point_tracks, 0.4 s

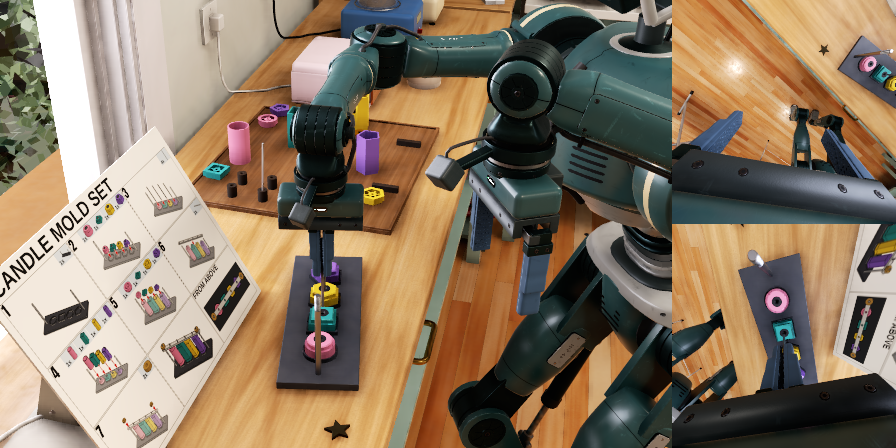R -19 58 1198, 0 84 54, -100 -2 3, 3. L 173 47 899, 0 86 51, -25 -50 83, 110. Base. Camera 786, 0 -86 -51
0: (320.0, 189.9, 1.133)
1: (329.5, 264.8, 1.198)
2: (312.8, 264.5, 1.198)
10: (515.0, 164.7, 0.837)
11: (478.3, 235.9, 0.953)
12: (529.4, 304.2, 0.845)
base: (0.000, 0.000, 0.000)

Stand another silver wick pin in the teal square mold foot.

0: (320.6, 192.6, 1.138)
1: (328.2, 267.2, 1.202)
2: (313.8, 266.7, 1.203)
10: (515.1, 164.8, 0.837)
11: (478.4, 235.9, 0.953)
12: (529.5, 304.2, 0.845)
